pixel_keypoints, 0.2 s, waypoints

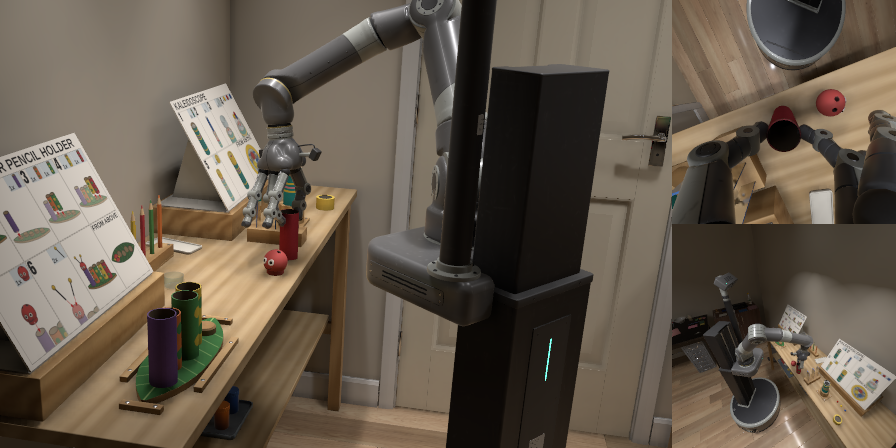R -109 -23 1765, 9 98 19, -57 21 -80, 37, tips 0 -32 176, 30 113 166, 0 29 178, -30 113 166. Base. Camera 612, 4 -95 -29

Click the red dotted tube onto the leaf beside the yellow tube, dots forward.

R446377487457452484445457490t500510497i500489507m500484495r500488507 B501500500
